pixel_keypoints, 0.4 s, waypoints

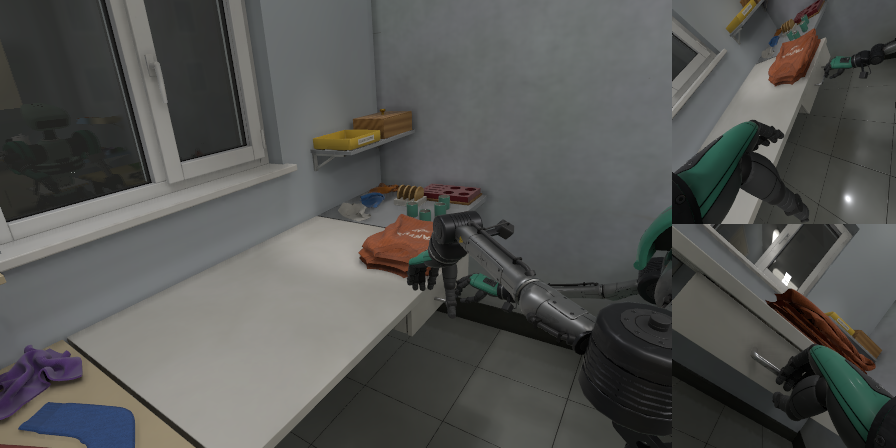R 426 249 1403, -47 56 68, -63 -75 19, 9, tips 15 34 124, 21 59 125, 4 56 123, -13 61 121, -28 64 110. L 213 152 850, 8 94 34, 20 32 -93, 96, tips 15 12 123, 21 -104 125, 4 -106 125, -13 -107 122, -27 -101 104. Base. Camera 1442, -9 -93 -35

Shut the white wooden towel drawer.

R648582501627614499619601501t500500500i500501500m499512505r500500500l500500500 L600529502613629502589589502t500500500i500499500m500501500r500501500l499497498 B500500500
